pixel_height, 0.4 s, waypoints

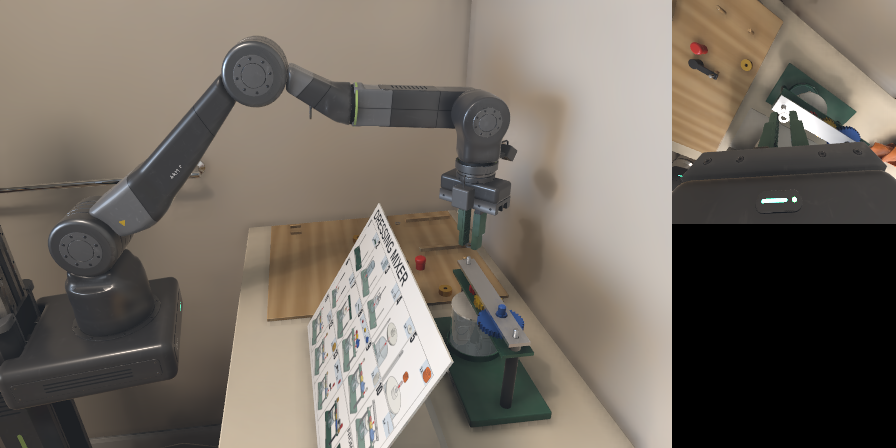R 221 431 780, 0 100 0, 69 0 -72, 15. Base. Camera 632, -2 44 90, 100 5 0

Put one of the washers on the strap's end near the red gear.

R469247185500500500495 B500500500
